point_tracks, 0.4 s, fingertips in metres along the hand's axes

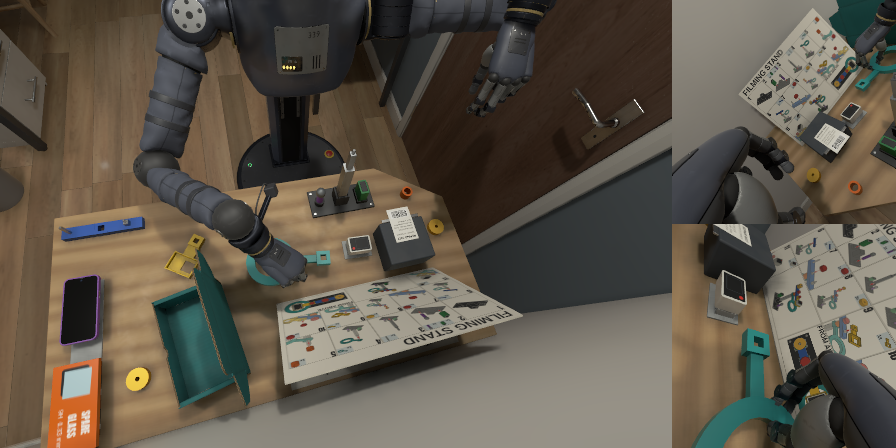R -111 110 729, -14 44 88, 91 42 -6, 10, tips 15 32 124, 24 56 125, 6 58 125, -10 41 58, -21 40 53. L 281 -254 625, -12 36 92, 11 -92 38, 37, tips 15 -21 124, 24 -72 126, 6 -73 126, -10 -40 66, -21 -39 59. Base. Camera 784, 12 -36 -92
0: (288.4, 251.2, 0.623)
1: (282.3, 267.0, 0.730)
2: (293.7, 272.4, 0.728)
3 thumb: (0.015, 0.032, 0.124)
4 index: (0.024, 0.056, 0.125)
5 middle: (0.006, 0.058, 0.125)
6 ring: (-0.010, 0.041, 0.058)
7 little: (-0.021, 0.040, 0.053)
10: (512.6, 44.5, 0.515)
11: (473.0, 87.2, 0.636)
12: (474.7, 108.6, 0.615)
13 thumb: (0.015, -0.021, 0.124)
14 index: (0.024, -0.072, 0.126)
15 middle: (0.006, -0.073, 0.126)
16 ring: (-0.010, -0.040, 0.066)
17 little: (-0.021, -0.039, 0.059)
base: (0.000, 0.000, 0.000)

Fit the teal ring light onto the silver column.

0: (271.5, 209.3, 0.573)
1: (274.6, 233.0, 0.682)
2: (283.0, 236.0, 0.681)
3 thumb: (0.019, 0.061, 0.112)
4 index: (0.021, 0.042, 0.119)
5 middle: (0.005, 0.045, 0.118)
6 ring: (-0.010, 0.042, 0.056)
7 little: (-0.021, 0.041, 0.051)
10: (512.4, 44.2, 0.514)
11: (472.8, 86.9, 0.636)
12: (474.6, 108.4, 0.614)
14 index: (0.024, -0.071, 0.125)
15 middle: (0.006, -0.072, 0.125)
17 little: (-0.022, -0.039, 0.059)
